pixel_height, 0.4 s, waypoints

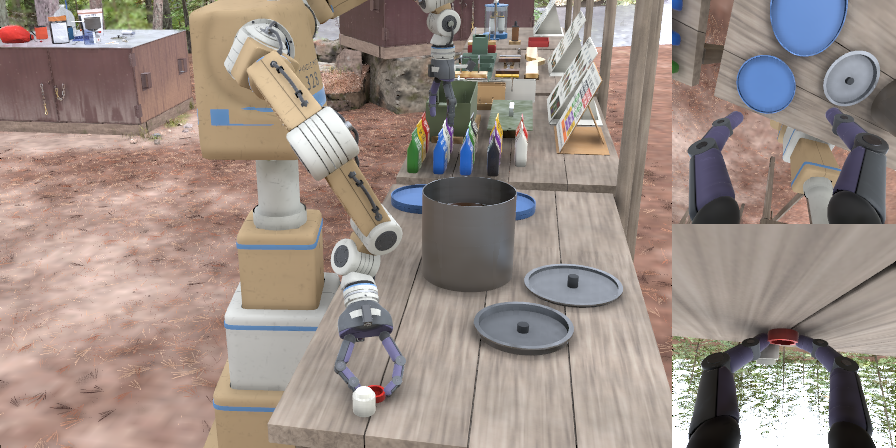R 41 709 1079, 10 66 -75, 99 0 13, 29, tips 0 -24 145, 0 21 145. L 257 469 1961, 0 100 0, 26 0 -96, 99, tips 0 58 146, 0 -57 147. Base. Camera 722, -1 36 93, 100 3 0

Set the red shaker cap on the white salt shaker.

R374386019501500500485t500511497i500486496 L441115253500500500499t500500500i500500500 B500500500
